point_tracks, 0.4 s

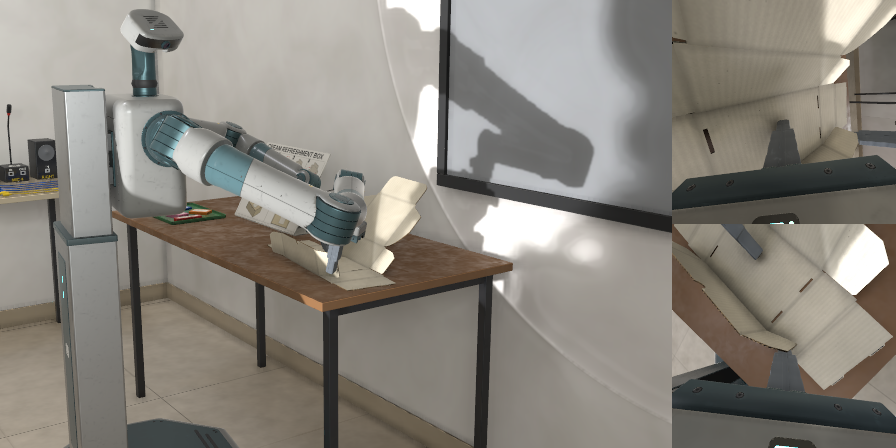R -12 119 2354, -18 85 49, 85 38 -36, 0. L -14 95 2569, 30 86 -40, 33 -49 -81, 0. Base. Camera 652, 0 -98 -21
0: (338.6, 229.4, 2.296)
1: (327.5, 265.5, 2.358)
2: (333.7, 268.4, 2.351)
10: (318.6, 220.0, 2.617)
11: (331.5, 253.5, 2.561)
12: (329.3, 256.6, 2.577)
base: (0.000, 0.000, 0.000)

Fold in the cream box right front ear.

0: (347.4, 220.6, 2.349)
1: (335.7, 256.1, 2.410)
2: (341.3, 259.3, 2.401)
10: (318.0, 222.4, 2.616)
11: (330.4, 256.1, 2.560)
12: (328.2, 259.2, 2.577)
